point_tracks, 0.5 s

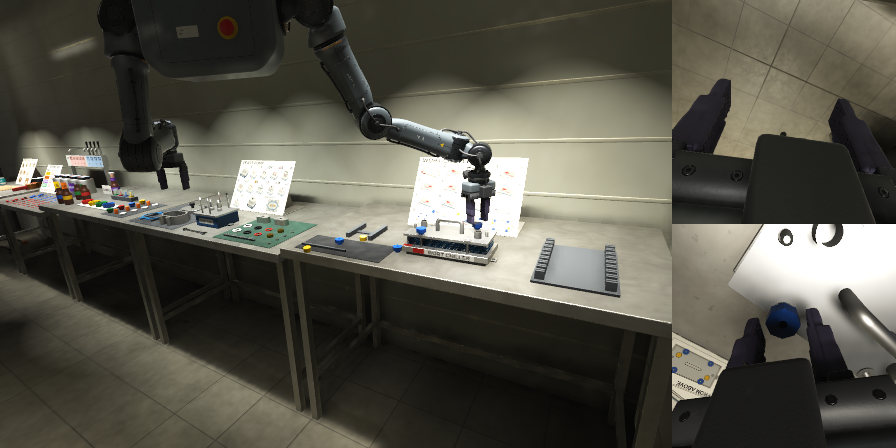R 463 -19 1225, 8 95 30, -95 16 -25, 41. L -613 -144 1425, 7 95 30, 94 3 -34, 94. Base. Camera 505, -8 -95 -30
0: (477.7, 181.2, 1.189)
1: (484.4, 215.8, 1.233)
2: (468.4, 218.7, 1.217)
10: (167.4, 153.4, 1.389)
11: (186.1, 185.1, 1.405)
12: (162.2, 185.1, 1.444)
base: (0.000, 0.000, 0.000)

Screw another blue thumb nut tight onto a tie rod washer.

0: (462.2, 170.4, 1.189)
1: (463.3, 204.4, 1.250)
2: (457.7, 209.1, 1.203)
10: (167.4, 153.3, 1.389)
11: (186.1, 185.0, 1.405)
12: (162.2, 185.1, 1.444)
